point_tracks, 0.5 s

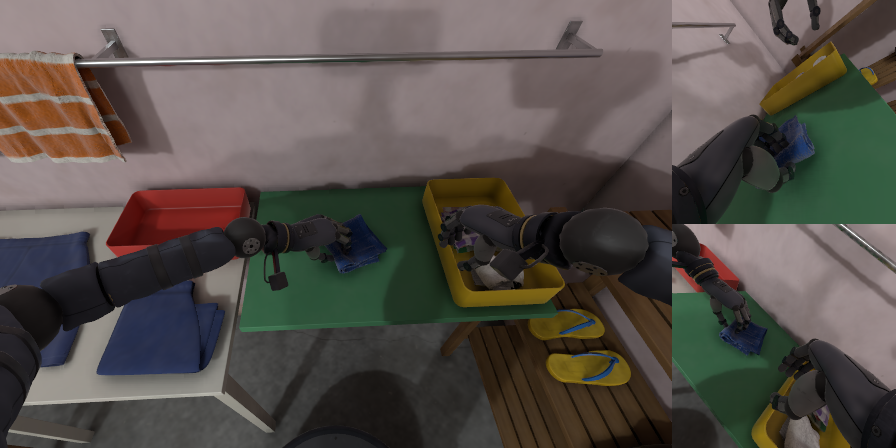R 210 50 539, -13 56 82, -38 -79 48, 33, tips 15 23 124, 21 71 125, 4 71 125, -12 72 122, -28 74 110. L 0 67 691, 36 46 81, -83 55 6, 23, tips 16 -32 122, 21 -68 124, 4 -71 124, -13 -69 121, -27 -71 109. Base. Head 0 50. Camera 1417, 0 -64 -77
0: (491.8, 211.0, 0.441)
1: (463.2, 264.4, 0.526)
2: (445.9, 239.2, 0.552)
3: (0.015, 0.023, 0.124)
4: (0.021, 0.071, 0.125)
5: (0.004, 0.071, 0.125)
6: (-0.012, 0.072, 0.122)
7: (-0.028, 0.074, 0.110)
10: (312.8, 229.1, 0.593)
11: (327.2, 258.0, 0.692)
12: (343.0, 247.7, 0.689)
13: (0.016, -0.032, 0.122)
14: (0.021, -0.068, 0.124)
15: (0.004, -0.071, 0.124)
16: (-0.013, -0.069, 0.121)
17: (-0.027, -0.071, 0.109)
base: (0.000, 0.000, 0.000)
head: (0.000, 0.871)

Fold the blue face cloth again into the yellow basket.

0: (491.7, 211.0, 0.441)
1: (463.1, 264.4, 0.526)
2: (445.8, 239.2, 0.552)
6: (-0.012, 0.073, 0.122)
10: (308.5, 232.6, 0.595)
11: (331.2, 256.1, 0.693)
12: (338.3, 251.0, 0.690)
13: (0.016, -0.042, 0.120)
14: (0.021, -0.059, 0.123)
15: (0.004, -0.064, 0.124)
16: (-0.013, -0.063, 0.121)
17: (-0.027, -0.065, 0.109)
